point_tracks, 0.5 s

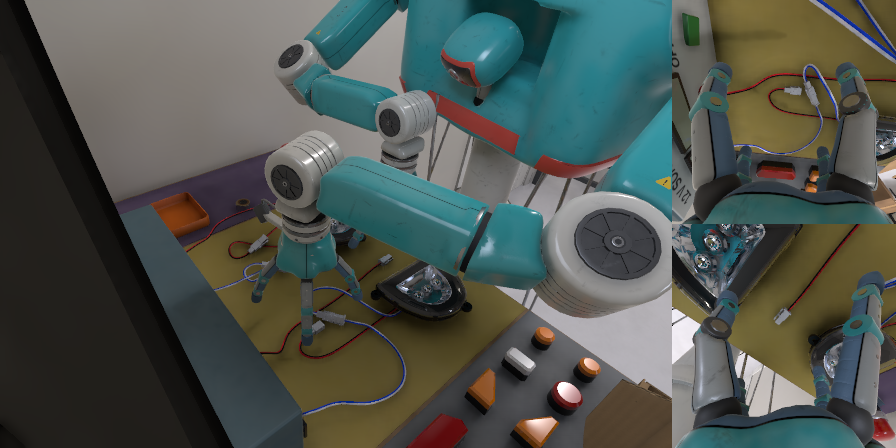R 98 5 717, -3 78 63, -63 -50 59, 119, tips 0 -68 125, 89 0 115, 0 65 126, -85 0 117. L -42 104 567, -4 78 63, -5 -63 77, 126, tips 0 73 123, 73 0 123, 0 -72 123, -73 0 123. Base. Camera 1403, 3 -78 -63
0: (396.4, 169.8, 0.642)
1: (416.5, 246.2, 0.676)
2: (362.8, 207.8, 0.759)
3: (0.000, -0.068, 0.125)
4: (0.089, 0.000, 0.115)
5: (0.000, 0.065, 0.126)
6: (-0.085, 0.000, 0.117)
10: (305.6, 231.7, 0.491)
11: (306.5, 259.0, 0.624)
12: (306.2, 337.1, 0.511)
13: (0.000, 0.073, 0.123)
14: (0.073, 0.000, 0.123)
15: (0.000, -0.072, 0.123)
16: (-0.073, 0.000, 0.123)
base: (0.000, 0.000, 0.000)

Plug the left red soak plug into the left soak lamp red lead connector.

0: (396.4, 169.8, 0.642)
1: (414.6, 244.8, 0.678)
2: (364.3, 208.9, 0.756)
3: (0.000, -0.062, 0.124)
4: (0.097, 0.000, 0.109)
5: (0.000, 0.061, 0.123)
6: (-0.096, 0.000, 0.109)
10: (305.5, 231.7, 0.491)
11: (306.5, 262.5, 0.617)
12: (306.2, 332.0, 0.517)
13: (0.000, 0.061, 0.123)
14: (0.061, 0.000, 0.123)
15: (0.000, -0.060, 0.123)
16: (-0.060, 0.000, 0.123)
